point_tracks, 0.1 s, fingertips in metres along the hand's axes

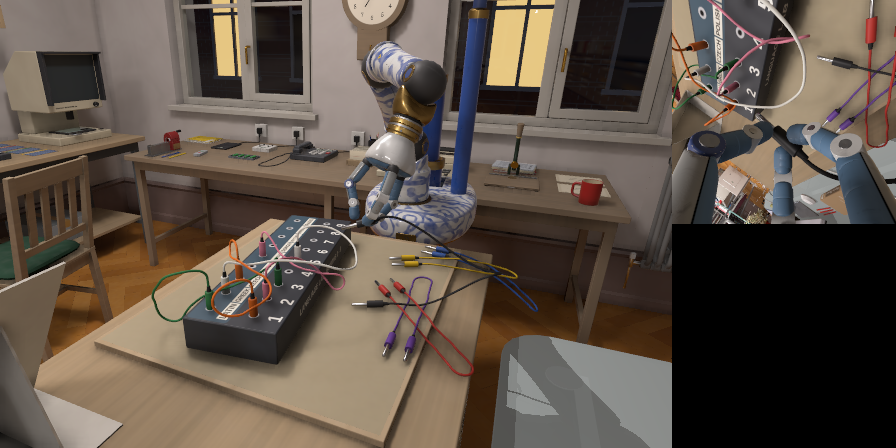R 54 -13 780, -39 92 6, 87 39 -31, 16, tips 0 -20 147, 12 5 146, -13 7 146. Base. Camera 478, 1 -93 -36
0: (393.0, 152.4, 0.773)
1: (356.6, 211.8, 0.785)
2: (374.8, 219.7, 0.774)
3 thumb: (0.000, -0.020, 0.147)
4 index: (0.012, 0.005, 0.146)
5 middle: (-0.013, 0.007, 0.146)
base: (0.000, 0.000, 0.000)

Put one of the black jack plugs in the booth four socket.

0: (363.7, 140.5, 0.795)
1: (343.1, 204.4, 0.791)
2: (353.1, 206.0, 0.780)
4 index: (0.003, 0.005, 0.142)
5 middle: (-0.005, 0.005, 0.143)
